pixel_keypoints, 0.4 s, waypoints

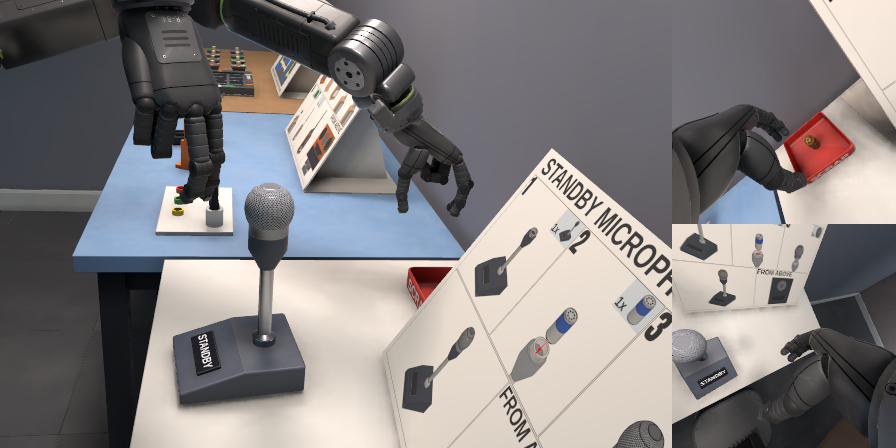R -132 -54 542, -30 73 62, 55 66 -51, 69, tips 13 -2 104, 20 80 105, 5 80 106, -9 34 55, -18 33 50. L 118 -24 838, -8 92 39, -99 -2 -16, 52, tips 12 -7 104, 20 -72 106, 6 -72 105, -8 -34 55, -18 -32 50. Base. Camera 448, 8 -92 -40

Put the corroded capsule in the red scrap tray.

done
